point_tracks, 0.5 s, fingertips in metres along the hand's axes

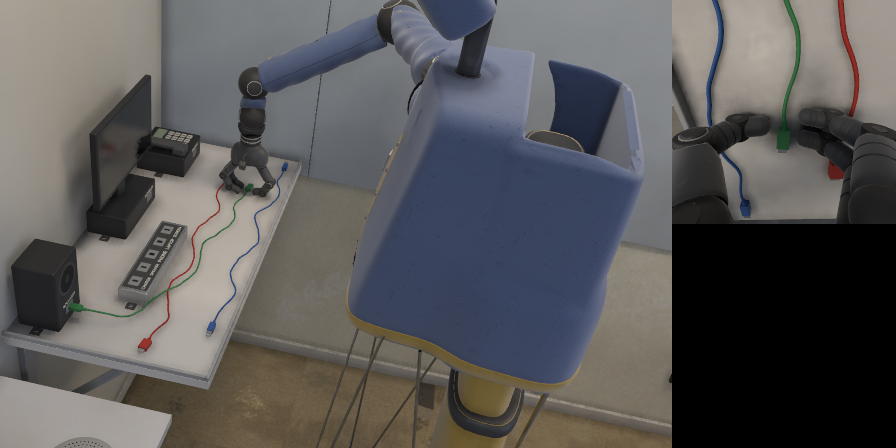R -267 -96 2342, -12 79 60, -96 -25 13, 31, tips 0 -27 158, 15 26 159, -15 27 160. Base. Camera 1289, 13 -81 -57
0: (248.4, 157.6, 2.270)
1: (254.1, 193.3, 2.338)
2: (238.2, 189.1, 2.345)
3 thumb: (0.000, -0.027, 0.158)
4 index: (0.015, 0.026, 0.159)
5 middle: (-0.015, 0.027, 0.160)
base: (0.000, 0.000, 0.000)

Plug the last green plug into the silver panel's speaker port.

0: (248.7, 157.3, 2.273)
1: (252.7, 192.3, 2.342)
2: (241.0, 189.2, 2.348)
3 thumb: (0.000, -0.021, 0.158)
4 index: (0.015, 0.018, 0.160)
5 middle: (-0.015, 0.018, 0.160)
